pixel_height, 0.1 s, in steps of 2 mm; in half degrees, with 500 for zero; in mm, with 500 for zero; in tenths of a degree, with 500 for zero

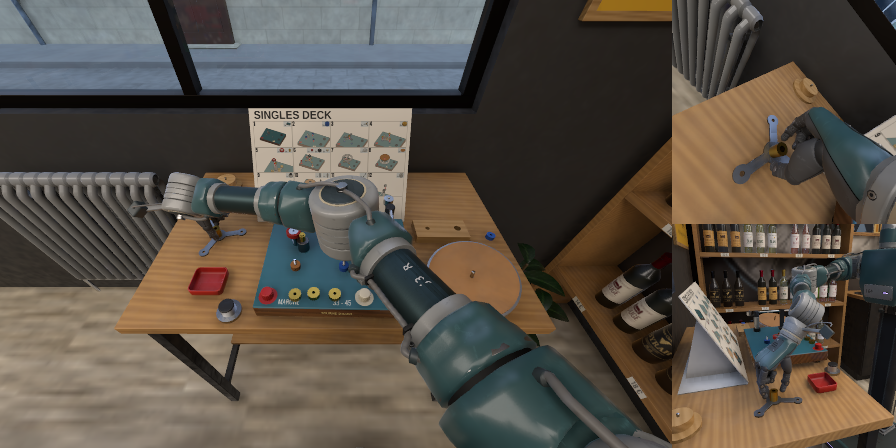R -321 516 487, 1 100 1, -26 0 97, 22, tips 15 21 124, 15 73 126, 6 43 74, -10 40 66, -21 40 59. Base. Camera 1345, 0 71 70, 100 0 0

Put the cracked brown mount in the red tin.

R213224423500501500499t500500500i500500500m500500500r500500500l500500500
